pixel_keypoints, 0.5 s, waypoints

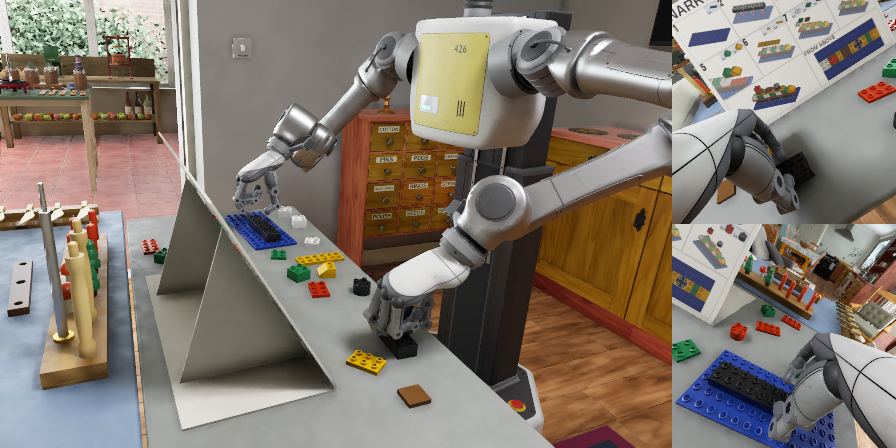R -180 -23 1158, 2 98 21, -90 10 -42, 15, tips 16 29 122, 17 73 124, 7 46 80, -11 44 71. L 91 160 735, -10 88 46, 94 -8 34, 9, tips 17 -32 122, 18 -69 124, 7 -47 80, -11 -44 71. Base. Camera 414, 5 -94 -33

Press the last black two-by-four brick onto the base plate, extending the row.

R420406500t500499499i500500500m500501499r500500499 L574558500566658498555662502t500492498i501508498m500500500r500500499 B500500500
